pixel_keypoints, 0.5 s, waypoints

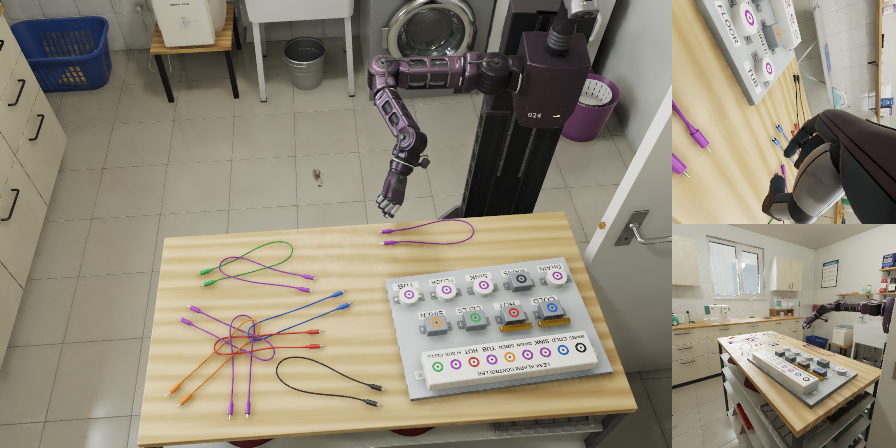R 126 -40 1660, -51 55 66, 6 79 -61, 12, tips 14 22 90, 14 57 91, 5 37 63, -9 33 55, -18 33 50. Base. Camera 1427, -3 -61 -79

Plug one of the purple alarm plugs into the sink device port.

R576475540550506536551517540t500500500i500500500m500500500r500500500l500500500 B500500500
